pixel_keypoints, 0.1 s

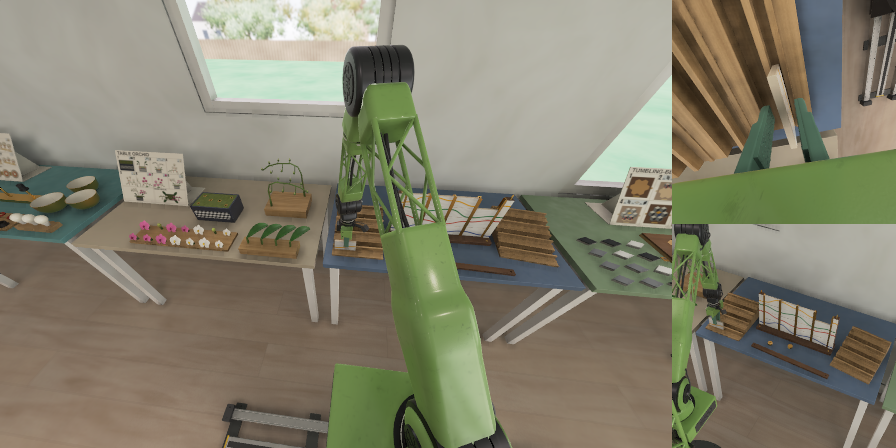R 49 90 1047, 0 72 70, -11 69 -71, 28. Base. Camera 1588, 0 -72 -70

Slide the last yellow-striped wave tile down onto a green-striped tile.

R510500500510524493509530507 B500500500
